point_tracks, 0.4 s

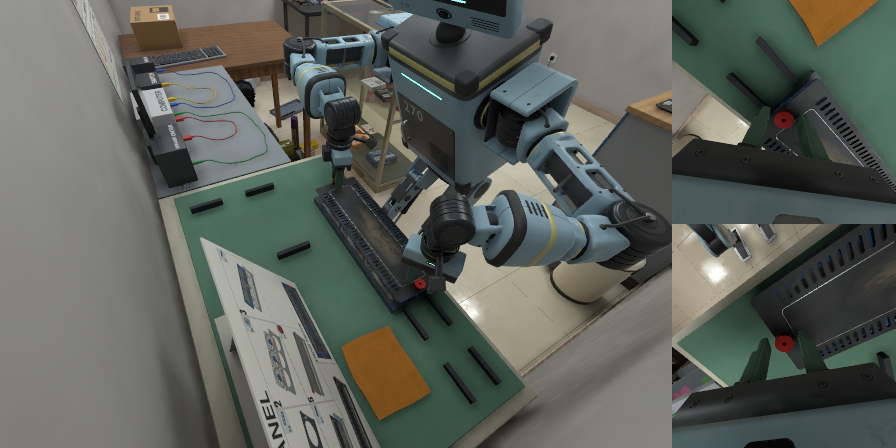R 3 -132 901, -6 66 75, 18 74 -64, 39. L 189 132 682, -5 67 74, -89 -37 27, 39. Base. Camera 1515, 5 -66 -75
0: (338.7, 143.5, 0.812)
1: (334.2, 172.0, 0.920)
2: (337.9, 185.0, 0.882)
10: (435.3, 249.7, 0.593)
11: (406.8, 276.6, 0.690)
12: (432.3, 287.7, 0.675)
base: (0.000, 0.000, 0.000)

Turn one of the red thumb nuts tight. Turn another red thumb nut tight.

0: (338.6, 143.6, 0.812)
1: (327.2, 175.0, 0.910)
2: (344.8, 181.9, 0.894)
10: (435.0, 249.7, 0.593)
11: (408.4, 286.7, 0.673)
12: (430.0, 277.5, 0.692)
